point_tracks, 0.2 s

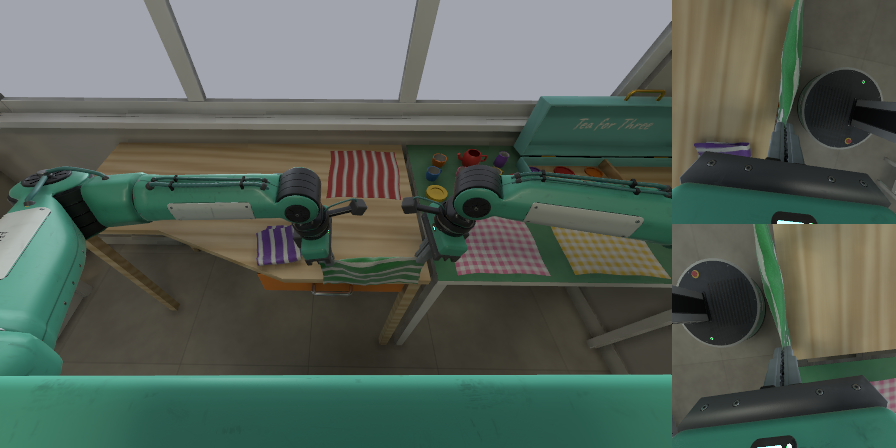R 194 74 609, -20 61 77, -3 -79 62, 3. L -16 79 604, 22 60 77, -1 79 -62, 2. Base. Head 0 52. Camera 1395, 0 -61 -79
0: (448.1, 223.3, 0.517)
1: (421.6, 259.8, 0.602)
2: (419.4, 251.2, 0.616)
10: (313.2, 226.2, 0.512)
11: (327.9, 262.2, 0.597)
12: (328.2, 253.7, 0.611)
base: (0.000, 0.000, 0.000)
head: (-0.002, 0.907)

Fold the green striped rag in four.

0: (446.1, 230.8, 0.526)
1: (420.3, 266.0, 0.610)
2: (417.9, 256.8, 0.625)
10: (313.4, 233.6, 0.520)
11: (327.9, 267.7, 0.606)
12: (328.1, 259.9, 0.619)
